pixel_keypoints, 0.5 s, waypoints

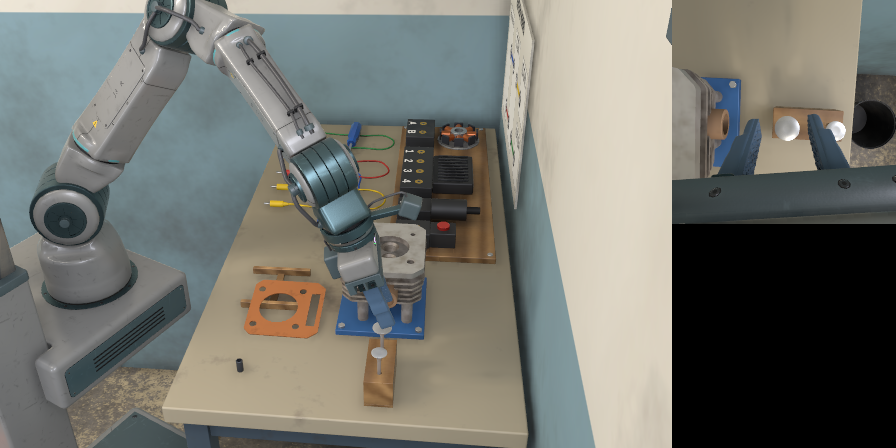R 66 113 1063, 36 79 50, 1 53 -85, 43. Base. Camera 1619, -3 -85 -53

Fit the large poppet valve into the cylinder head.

R516541509 B500500500
